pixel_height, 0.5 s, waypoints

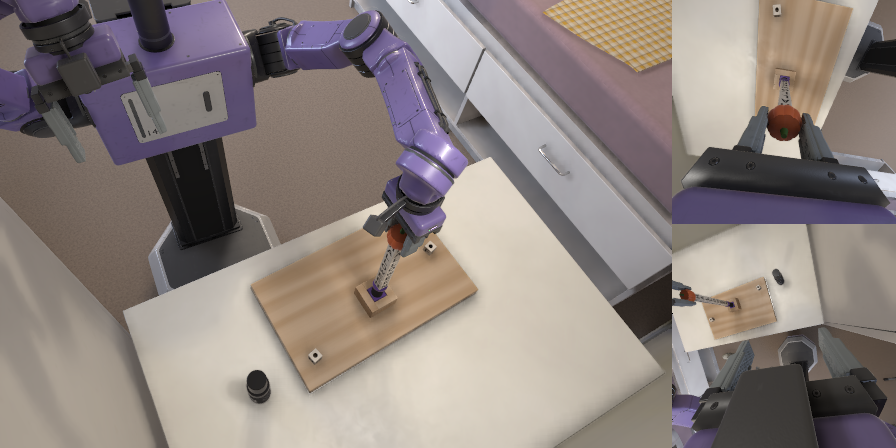R -236 509 407, 25 92 -30, -90 10 -43, 94. L 170 727 395, 0 100 0, -49 0 87, 44. Base. Camera 1042, 7 87 49, 100 -8 0

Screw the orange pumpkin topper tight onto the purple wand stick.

R118134533501500501500 L400236315500523500497 B500500500
